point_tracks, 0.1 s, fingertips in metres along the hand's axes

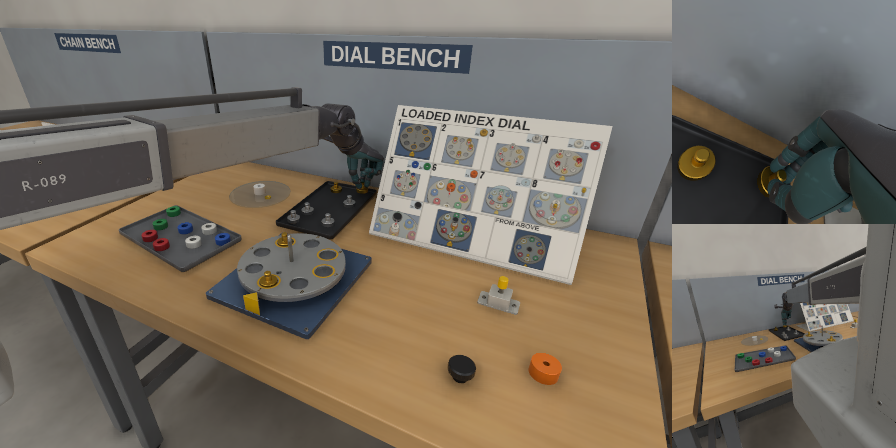R 70 -110 1101, 3 87 50, 68 -38 63, 5, tips 16 40 121, 23 60 122, 6 58 122, -8 30 73, -16 31 64. Base. Camera 494, -3 -87 -50
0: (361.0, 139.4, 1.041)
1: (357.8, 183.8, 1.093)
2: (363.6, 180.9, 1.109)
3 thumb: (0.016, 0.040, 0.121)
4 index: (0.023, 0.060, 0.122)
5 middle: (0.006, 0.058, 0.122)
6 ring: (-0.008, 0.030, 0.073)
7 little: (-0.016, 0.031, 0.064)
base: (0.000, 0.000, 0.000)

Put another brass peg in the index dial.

0: (360.9, 132.9, 1.033)
1: (358.2, 177.7, 1.087)
2: (363.0, 175.4, 1.099)
3 thumb: (0.016, 0.047, 0.118)
4 index: (0.023, 0.057, 0.121)
5 middle: (0.005, 0.054, 0.120)
6 ring: (-0.008, 0.029, 0.069)
7 little: (-0.015, 0.030, 0.060)
